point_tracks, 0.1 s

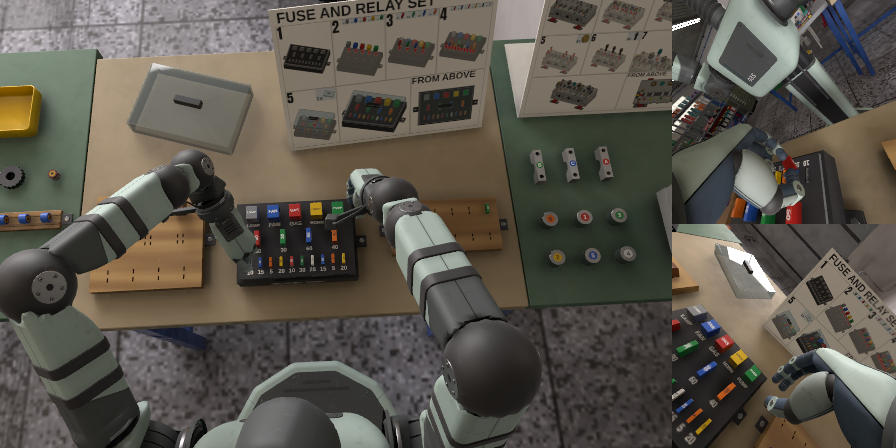R 37 -32 937, -11 47 87, -13 -88 46, 16, tips 12 25 104, 20 53 105, 5 53 105, -9 34 56. L -176 61 975, 5 39 92, -59 -73 34, 8, tips 15 -24 90, 15 -52 92, 5 -38 53, -8 -36 47. Base. Camera 1897, -1 -31 -95
0: (366.6, 166.7, 0.832)
1: (357.2, 213.8, 0.928)
2: (354.3, 196.5, 0.945)
3: (0.012, 0.025, 0.104)
4: (0.020, 0.053, 0.105)
5: (0.005, 0.053, 0.105)
6: (-0.009, 0.034, 0.056)
10: (224.2, 231.7, 0.864)
11: (236.1, 250.5, 0.979)
12: (244.0, 261.6, 0.970)
13: (0.015, -0.024, 0.090)
14: (0.015, -0.052, 0.092)
15: (0.005, -0.038, 0.053)
16: (-0.008, -0.036, 0.047)
base: (0.000, 0.000, 0.000)

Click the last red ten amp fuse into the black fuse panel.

0: (371.5, 163.2, 0.835)
1: (356.9, 212.1, 0.928)
2: (356.9, 194.9, 0.946)
10: (223.7, 227.1, 0.864)
11: (238.0, 250.1, 0.976)
12: (245.1, 257.0, 0.969)
13: (0.015, -0.029, 0.088)
14: (0.016, -0.047, 0.089)
